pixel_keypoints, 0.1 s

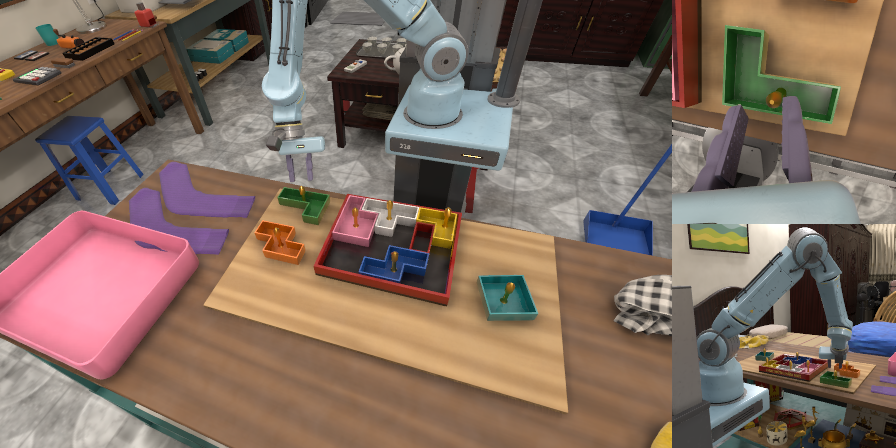R -98 -113 850, 8 96 28, -100 7 7, 31. Base. Camera 625, -8 -69 -72

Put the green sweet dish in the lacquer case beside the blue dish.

R454366516471440516450443515 B500500500
